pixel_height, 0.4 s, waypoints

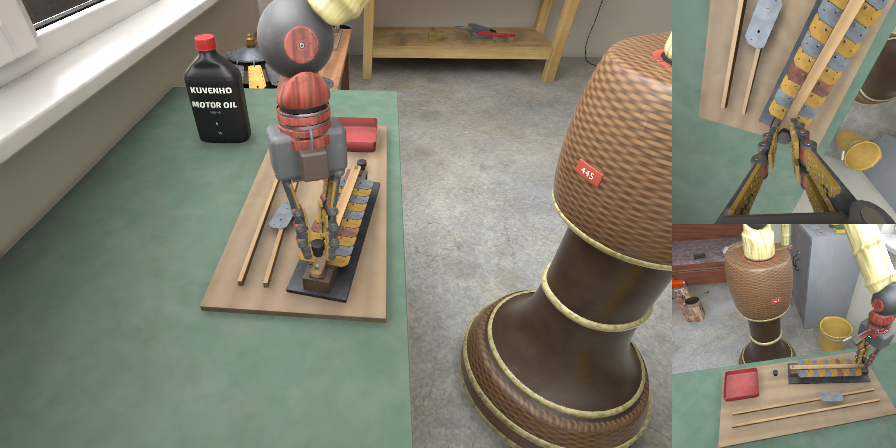R -37 407 434, 3 99 -10, 96 0 27, 17. Camera 504, -1 65 76, 100 2 0

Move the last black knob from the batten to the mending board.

R319181098506500501483
